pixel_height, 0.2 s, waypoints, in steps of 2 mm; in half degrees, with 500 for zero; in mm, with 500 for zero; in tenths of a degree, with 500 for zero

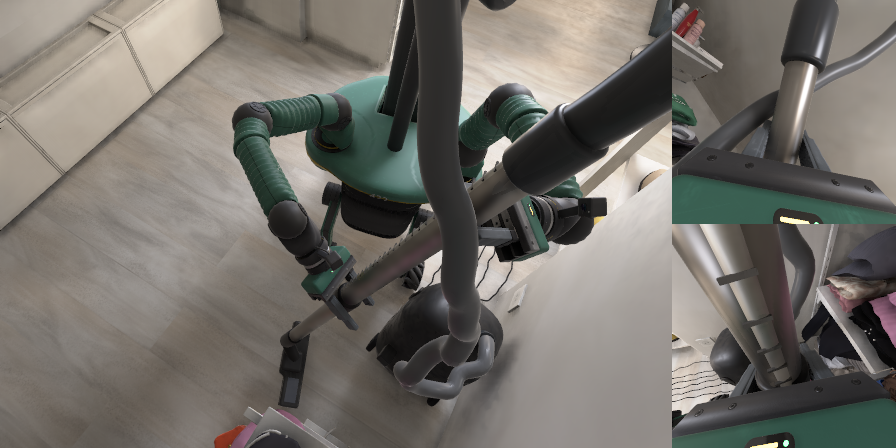R 84 837 230, 57 67 -48, -55 -13 -82, 55. L 148 401 229, -86 -47 -22, -19 -11 98, 43. Base. Camera 1514, 4 88 47, 100 -4 0

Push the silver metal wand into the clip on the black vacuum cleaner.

R361309342502502499490 L446207559499500502495 B500500500
